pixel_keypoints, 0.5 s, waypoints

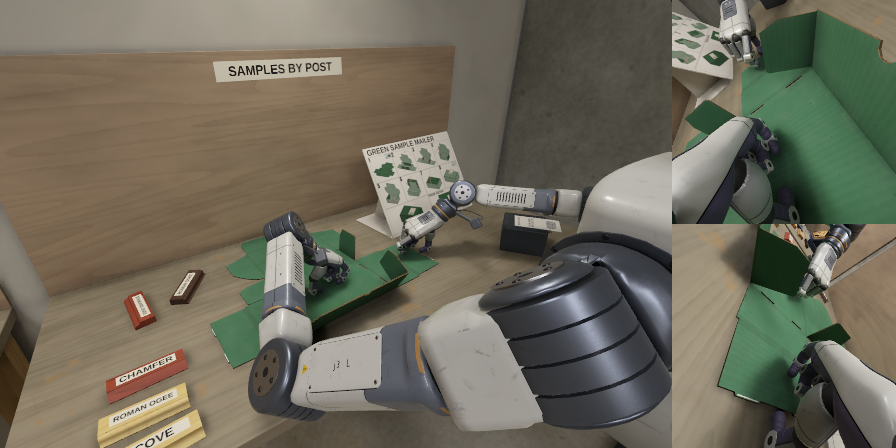R 223 88 975, -16 80 57, -93 6 -36, 28, tips 16 17 106, 16 77 108, 6 44 74, -10 41 66, -21 39 59. L -16 168 843, 1 90 43, -77 28 -57, 24, tips 12 -20 106, 17 -74 105, 6 -44 73, -10 -41 65, -21 -39 58. Base. Camera 508, -5 -90 -43

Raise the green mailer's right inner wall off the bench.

R583497497576546495564547498t501500500i500500500m500500500r500500500l500500500 L491547511485614506500602511t504502501i499498503m500500500r500500500l501500499 B500500500
